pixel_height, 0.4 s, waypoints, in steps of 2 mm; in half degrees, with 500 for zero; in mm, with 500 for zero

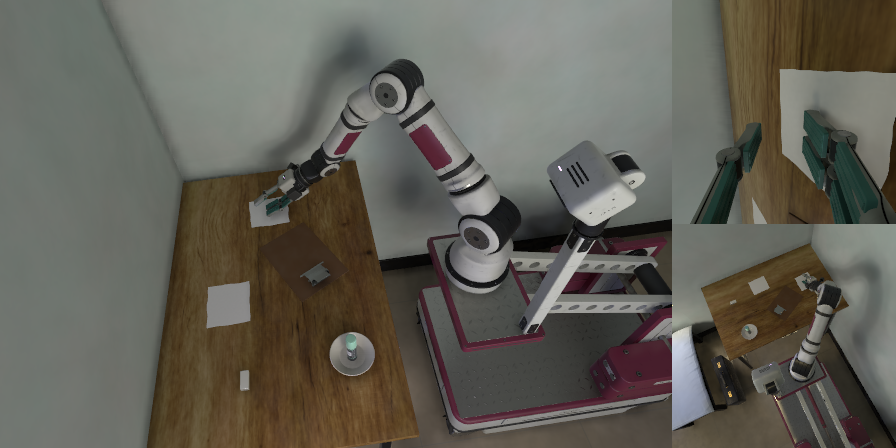R -278 994 910, -81 58 -13, 57 82 9, 43. Camera 1778, -5 77 64, 100 6 0

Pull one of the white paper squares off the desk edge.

R311192391499501499501
